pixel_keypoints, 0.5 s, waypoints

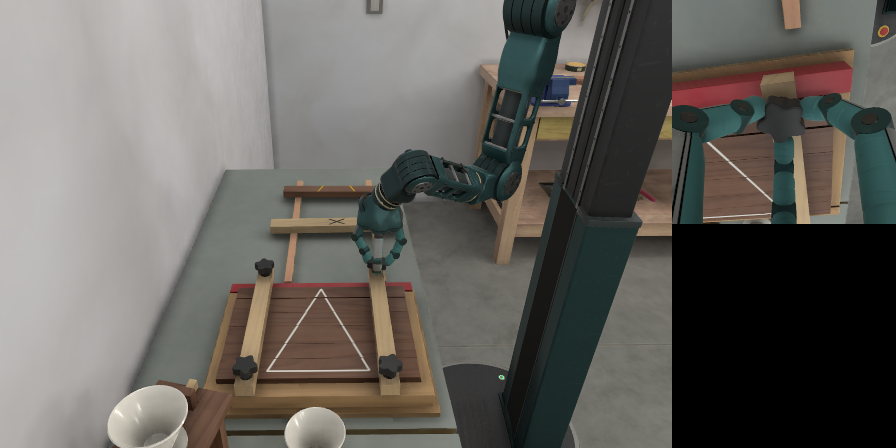R 90 81 1083, 0 86 51, 80 31 -52, 31, tips 0 -25 151, 20 11 152, -21 12 152. Base. Camera 739, -1 -86 -52

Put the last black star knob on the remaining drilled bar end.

R543481499530547502552562497t500499500i501500500m499500500 B500500500
